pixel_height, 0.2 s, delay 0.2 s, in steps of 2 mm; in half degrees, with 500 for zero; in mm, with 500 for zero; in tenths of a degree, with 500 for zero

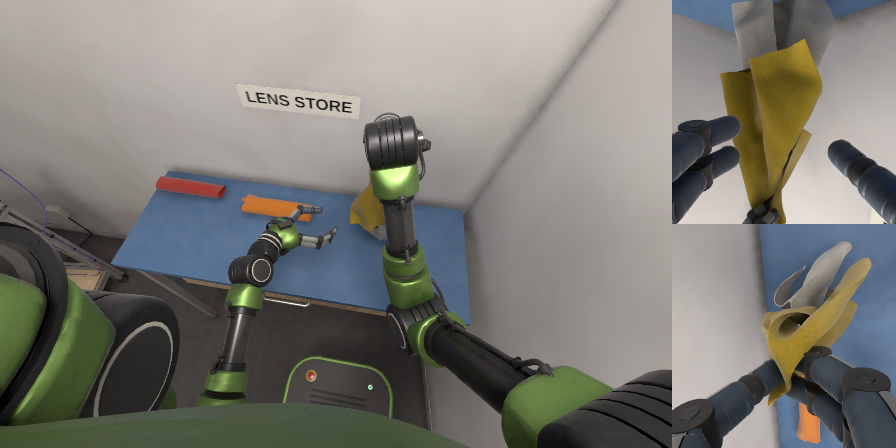R 106 502 466, 5 95 31, -13 31 -94, 0, tips 0 -8 146, 12 5 148, -12 4 147. L -31 649 397, 85 26 46, -48 0 88, 59, tips 0 39 145, 12 -37 147, -12 -37 147. Base. Camera 1710, 0 86 51, 100 0 0

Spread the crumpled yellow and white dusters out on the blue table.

Rt500513494i500488494m500489495 L324221530500500500501t500501500i500500500m500500500 B500500500
